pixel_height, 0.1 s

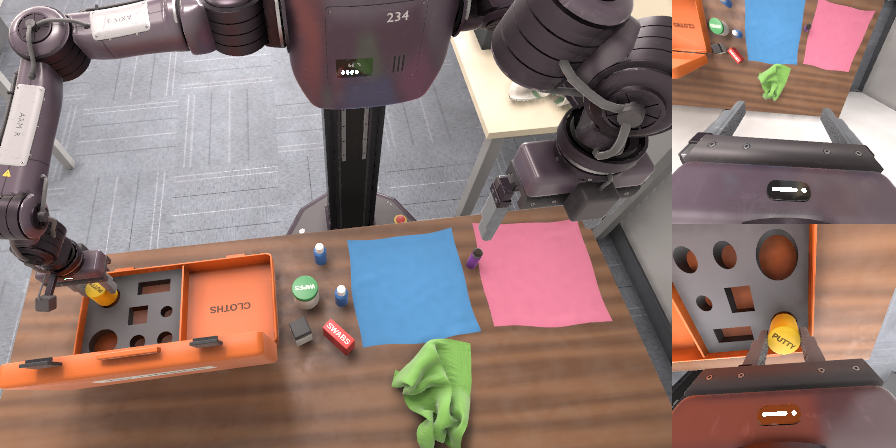R -499 857 354, 0 100 0, -99 0 -12, 43. L 222 447 262, 0 100 0, 99 0 12, 110. Base. Camera 939, -1 86 51, 100 2 0

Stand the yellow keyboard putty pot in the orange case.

R098288077500500500497 L538221493 B500500500
